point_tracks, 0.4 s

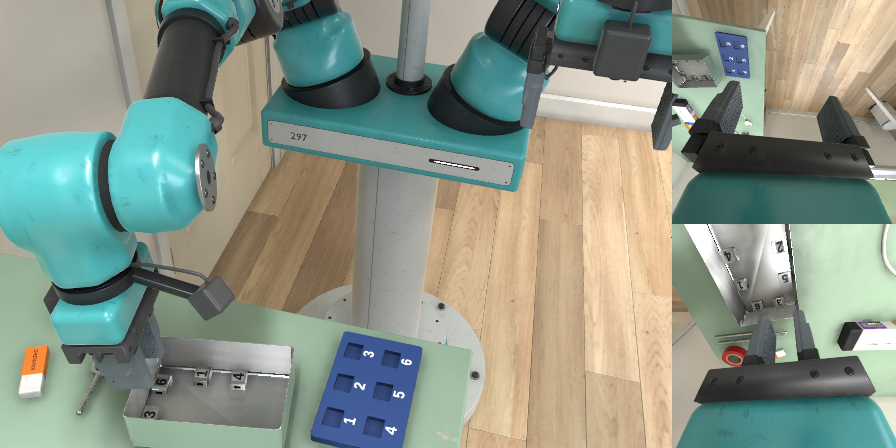R -182 124 634, 11 79 60, -9 61 -79, 25. L 214 -89 576, -2 76 65, 96 20 -21, 94. Camera 612, 2 -76 -65
0: (91.8, 259.6, 0.562)
1: (141.7, 341.4, 0.652)
2: (126.0, 379.8, 0.616)
10: (637.8, -31.3, 0.499)
11: (667.8, 125.9, 0.564)
12: (524.3, 103.0, 0.588)

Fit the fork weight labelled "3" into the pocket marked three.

0: (100.4, 269.0, 0.570)
1: (148.8, 347.7, 0.660)
2: (133.4, 386.1, 0.625)
